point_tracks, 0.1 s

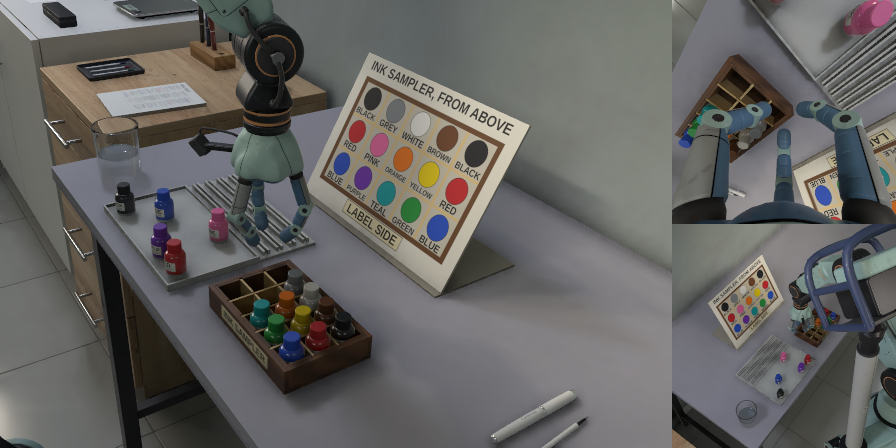R -94 7 972, -5 87 50, 64 -36 68, 34, tips 0 -25 146, 22 13 147, -22 13 147. Base. Camera 1343, 4 -86 -51
0: (266.1, 147.5, 0.912)
1: (251.7, 235.8, 0.954)
2: (279.7, 221.4, 0.991)
3: (0.000, -0.025, 0.146)
4: (0.022, 0.013, 0.147)
5: (-0.022, 0.013, 0.147)
base: (0.000, 0.000, 0.000)

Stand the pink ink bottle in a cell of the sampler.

0: (245.2, 134.6, 0.945)
1: (232.1, 220.3, 0.987)
2: (260.2, 206.7, 1.024)
4: (0.022, 0.013, 0.146)
5: (-0.022, 0.013, 0.146)
